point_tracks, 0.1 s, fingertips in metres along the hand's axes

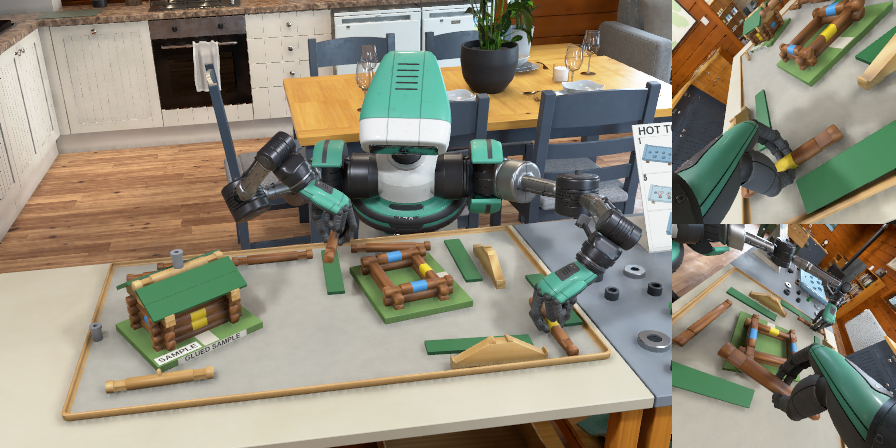R -5 27 1510, 4 90 42, 99 1 -10, 15, tips 15 32 124, 24 62 125, 6 61 125, -10 43 56, -22 42 51. L 420 191 1406, 5 91 42, 99 -10 11, 15, tips 14 -32 124, 23 -62 125, 6 -62 126, -10 -43 56, -22 -42 51. Base. Camera 1627, -4 -90 -42
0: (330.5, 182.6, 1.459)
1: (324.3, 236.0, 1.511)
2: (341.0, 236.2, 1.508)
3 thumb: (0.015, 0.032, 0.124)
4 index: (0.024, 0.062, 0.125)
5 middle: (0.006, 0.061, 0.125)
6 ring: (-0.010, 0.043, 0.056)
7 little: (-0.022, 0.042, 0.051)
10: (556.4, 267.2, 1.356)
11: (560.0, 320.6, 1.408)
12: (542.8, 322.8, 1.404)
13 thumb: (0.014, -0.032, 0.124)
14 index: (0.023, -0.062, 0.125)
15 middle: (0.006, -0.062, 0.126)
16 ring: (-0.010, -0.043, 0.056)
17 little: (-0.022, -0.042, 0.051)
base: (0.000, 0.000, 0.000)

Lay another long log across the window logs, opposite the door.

0: (352.4, 192.1, 1.459)
1: (349.6, 245.6, 1.509)
2: (359.2, 244.9, 1.510)
3 thumb: (0.016, 0.050, 0.118)
4 index: (0.023, 0.055, 0.122)
5 middle: (0.005, 0.052, 0.121)
7 little: (-0.021, 0.042, 0.051)
10: (556.4, 267.0, 1.356)
11: (556.4, 320.9, 1.407)
12: (546.5, 322.1, 1.405)
13 thumb: (0.016, -0.050, 0.118)
14 index: (0.022, -0.054, 0.123)
15 middle: (0.005, -0.053, 0.122)
